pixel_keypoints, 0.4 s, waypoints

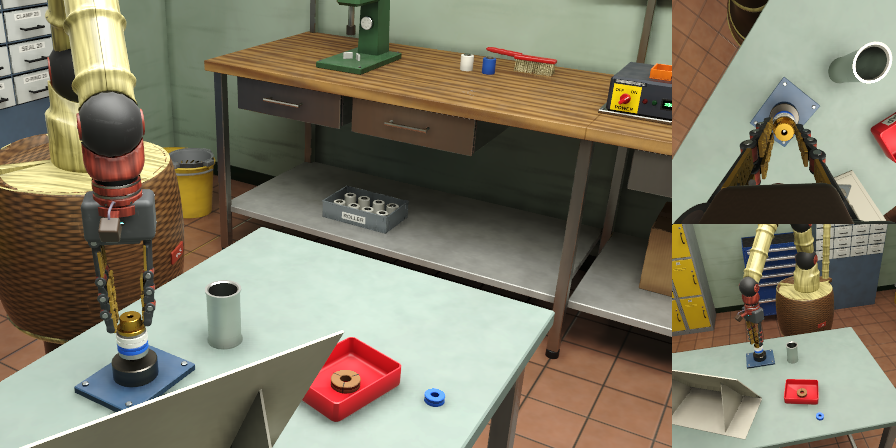R -295 125 1107, -2 91 41, 99 -4 15, 35. Camera 704, 2 -91 -42

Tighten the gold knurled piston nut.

R287516500280631501308629499
